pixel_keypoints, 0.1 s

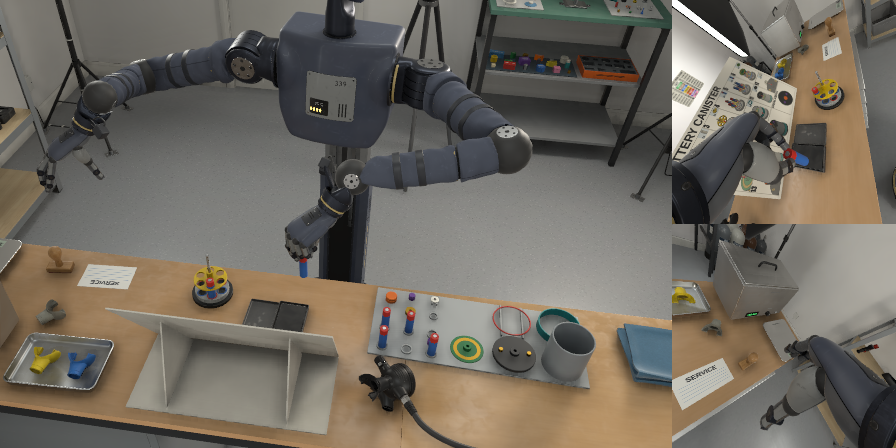R -624 -102 1419, -3 75 66, -91 26 -34, 96, tips 15 -12 123, 21 106 124, 4 106 125, -13 107 122, -28 104 102. L -73 68 1317, -3 75 66, 91 -26 33, 5, tips 15 -33 124, 16 -60 125, 7 -45 62, -10 -43 56, -22 -42 51. Base. Camera 1112, 3 -75 -66

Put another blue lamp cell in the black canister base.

R226371500t500500500 L442472502448533501440536503t502485494i502515495m500500500r500500500l500500500 B500500500
